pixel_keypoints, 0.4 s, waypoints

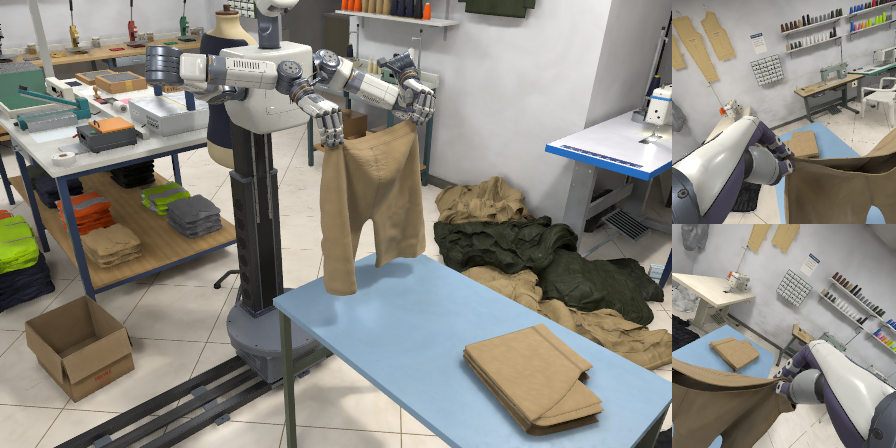R 2 -224 1444, 29 92 25, 62 2 -79, 0, tips 16 40 126, 23 53 127, 4 48 125, -13 47 122, -28 49 110. L 239 -315 1625, -13 99 -6, -60 -3 80, 0, tips 16 -38 125, 22 -51 126, 6 -50 127, -13 -47 122, -28 -49 109. Base. Camera 1725, 0 -89 -46

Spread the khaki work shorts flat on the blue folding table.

R483304490495370494501368495t504540479i496476489m501491495r500501500 L585280497577338499581337498t504463481i497521490m499513493r500500500l500500500 B500500500
